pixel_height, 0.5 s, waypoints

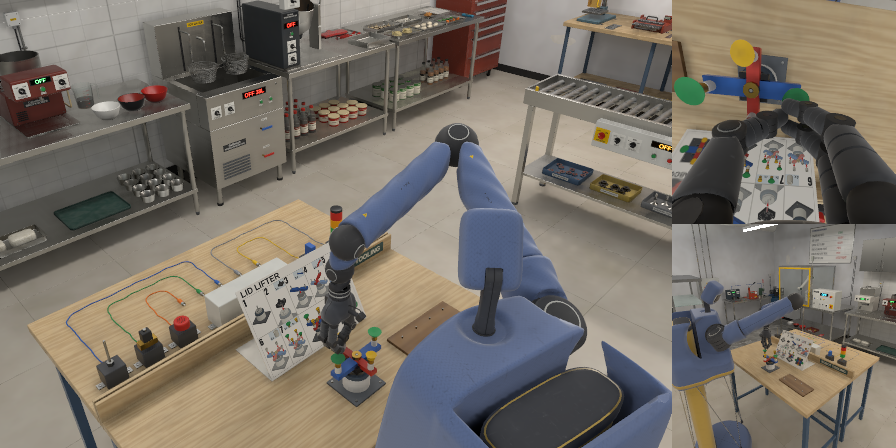R 0 1173 1223, -1 100 0, -68 -1 -73, 0, tips 0 -6 175, 15 6 177, -15 6 177. Base. Camera 1372, 0 53 85, 100 1 0

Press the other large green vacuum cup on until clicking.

R337353180499500500500t500500501i500499500m500500501 B500500500
